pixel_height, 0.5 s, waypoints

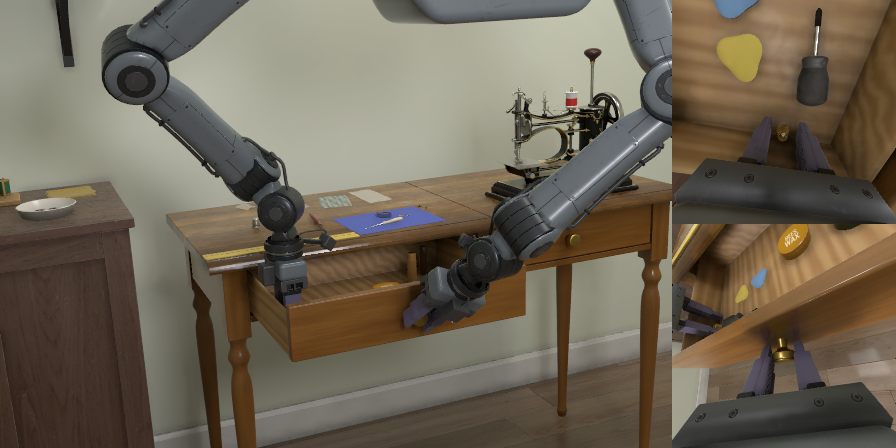R 115 539 1373, -54 67 51, 84 43 33, 29. L -112 549 1420, 0 100 0, 36 0 -93, 36. Base. Camera 572, -1 25 97, 100 5 0

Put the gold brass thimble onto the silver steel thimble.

R420320033500499500490 L289324018500500500500 B500500500
